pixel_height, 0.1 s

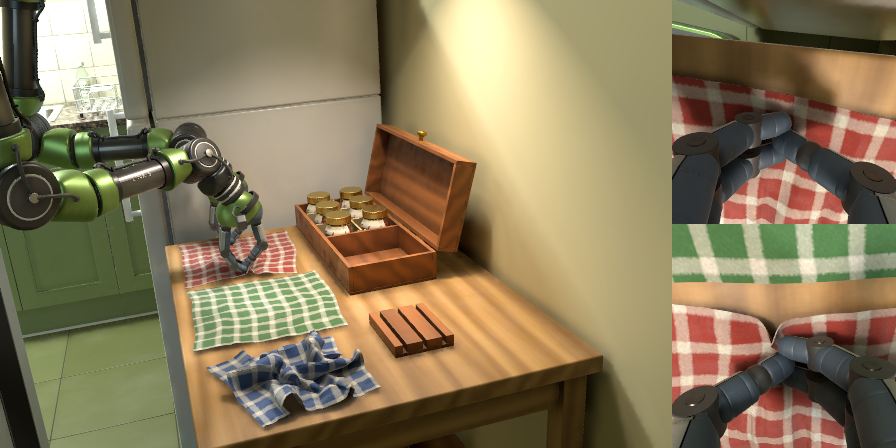R -218 506 1245, -1 100 -1, -96 -1 -29, 0, tips 0 -2 141, 12 5 144, -12 4 144. L -270 507 1417, -2 100 0, 96 2 29, 0, tips 0 1 140, 12 -4 143, -12 -4 143. Base. Camera 522, -2 33 94, 100 7 0

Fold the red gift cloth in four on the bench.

R244264015t500517489i500484492m500484492 L231237015t500506505i500498504m500498504
